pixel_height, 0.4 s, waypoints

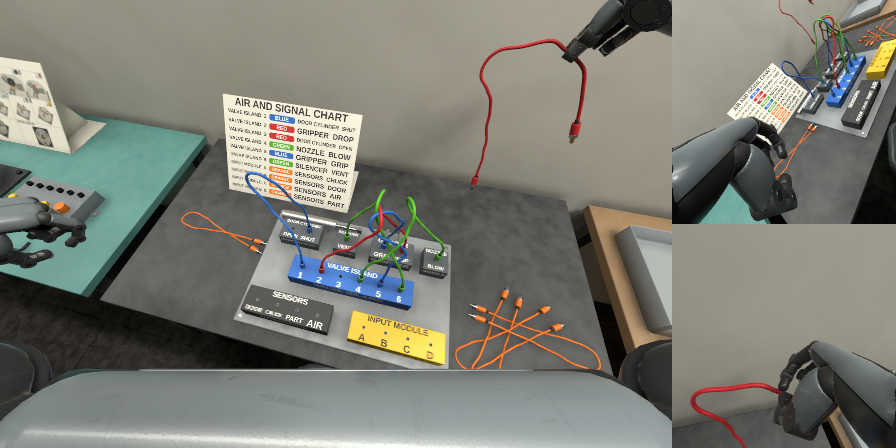R 404 228 493, -23 94 26, 74 -1 67, 0, tips 18 36 108, 24 52 110, 6 45 63, -14 43 56. L -473 408 210, -1 100 0, -65 -1 -76, 10, tips 18 -28 107, 26 -65 109, 6 -44 75, -13 -40 67. Base. Head 0 57. Camera 714, 0 84 54, 100 0 0

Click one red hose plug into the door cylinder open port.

R569055487501500500500t501507496i499493496m500500500r500499501 L062248306500500500501t499500500i500500500m500500500r500500500 B478501427
